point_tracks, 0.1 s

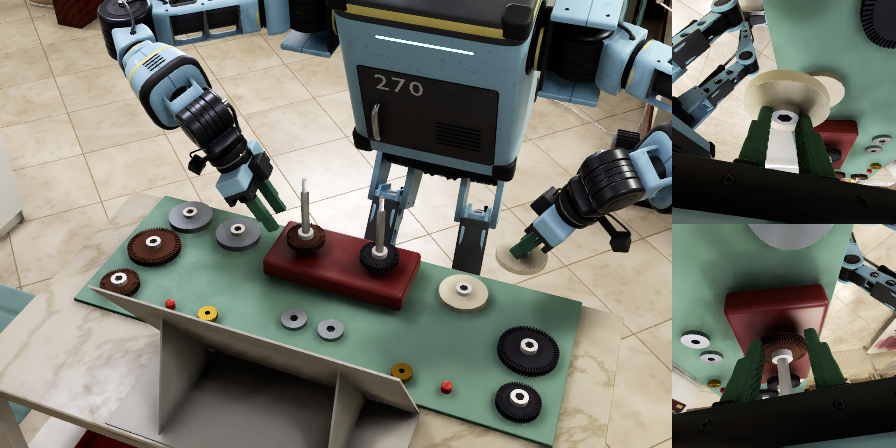R -105 -15 1344, 49 72 49, 19 -64 75, 40. L 300 34 1253, -39 45 80, -65 48 -59, 24. Camera 1819, 0 -76 -65
0: (234.7, 160.8, 1.285)
1: (269.0, 225.4, 1.322)
2: (277.7, 203.3, 1.367)
10: (570.9, 209.3, 1.157)
11: (516.2, 251.2, 1.240)
12: (530.4, 237.5, 1.266)

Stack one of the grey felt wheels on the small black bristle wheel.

0: (212.2, 164.1, 1.312)
1: (248.7, 225.3, 1.353)
2: (254.8, 203.3, 1.398)
10: (554.6, 182.8, 1.143)
11: (504.4, 223.0, 1.233)
12: (511.1, 216.8, 1.245)
